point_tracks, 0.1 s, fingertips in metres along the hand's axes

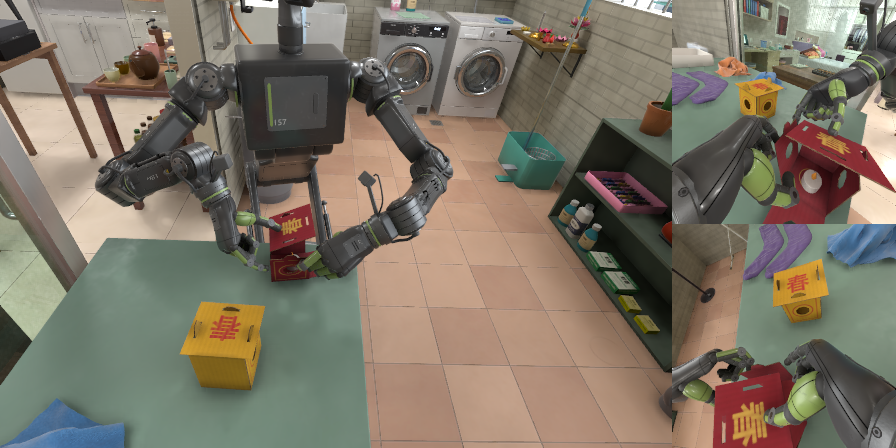R -138 49 733, 76 38 53, -22 91 -35, 50, tips 14 2 125, 15 90 125, 6 43 74, -10 40 66, -21 39 60. L -59 70 753, -68 28 68, 54 -43 72, 29, tips 16 -17 107, 16 -78 107, 6 -44 74, -10 -40 66, -21 -39 60. Base. Camera 619, 6 -77 -64
0: (214.0, 224.5, 0.670)
1: (273.1, 230.9, 0.746)
2: (263.5, 262.7, 0.721)
3 thumb: (0.014, 0.002, 0.125)
4 index: (0.015, 0.090, 0.125)
5 middle: (0.006, 0.043, 0.074)
6 ring: (-0.010, 0.040, 0.066)
7 little: (-0.021, 0.039, 0.060)
10: (347.0, 242.4, 0.672)
11: (314.1, 250.4, 0.771)
12: (300.4, 261.8, 0.736)
13 thumb: (0.016, -0.017, 0.107)
14 index: (0.016, -0.078, 0.107)
15 middle: (0.006, -0.044, 0.074)
16 ring: (-0.010, -0.040, 0.066)
17 little: (-0.021, -0.039, 0.060)
base: (0.000, 0.000, 0.000)

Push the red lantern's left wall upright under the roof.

0: (214.2, 224.9, 0.670)
1: (273.3, 231.1, 0.746)
2: (263.6, 263.2, 0.721)
3 thumb: (0.014, 0.001, 0.124)
4 index: (0.015, 0.092, 0.125)
7 little: (-0.021, 0.039, 0.059)
10: (346.4, 235.7, 0.681)
11: (314.0, 245.7, 0.780)
12: (300.4, 256.1, 0.744)
13 thumb: (0.016, -0.017, 0.106)
14 index: (0.016, -0.077, 0.107)
